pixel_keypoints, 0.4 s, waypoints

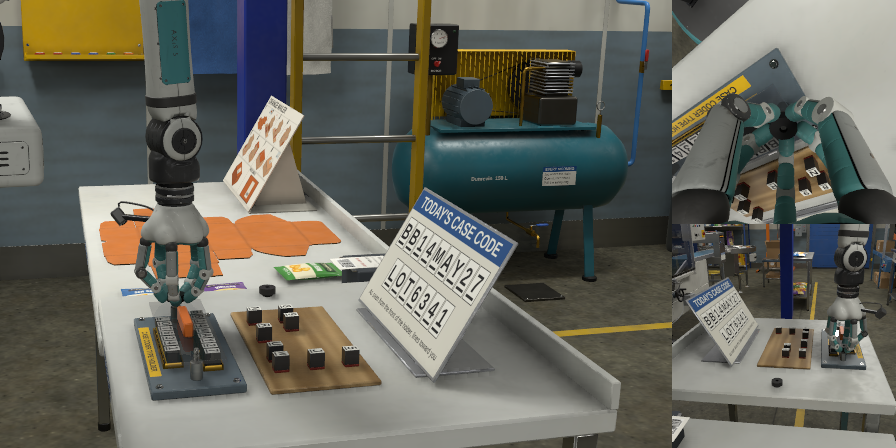R -254 111 1608, -3 97 25, 94 -6 33, 23, tips 0 -20 145, 17 -7 146, 13 14 146, -9 17 146, -19 -4 146. Base. Camera 563, 2 -97 -25

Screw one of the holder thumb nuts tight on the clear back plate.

R338493499333600508347604490t500510495i484511490m484488489r504480490l520500490 B499500500
